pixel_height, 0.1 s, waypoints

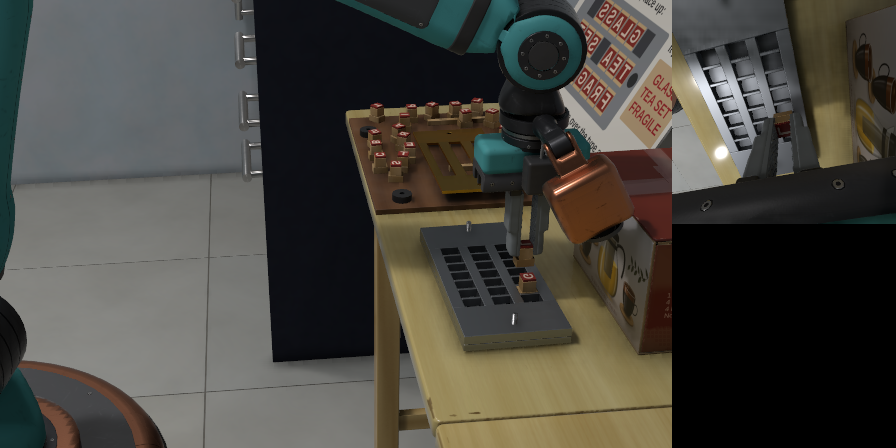R 194 538 991, 0 100 0, 99 0 12, 14. Camera 606, -1 46 89, 100 2 0

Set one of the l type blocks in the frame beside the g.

R522249056491500492486
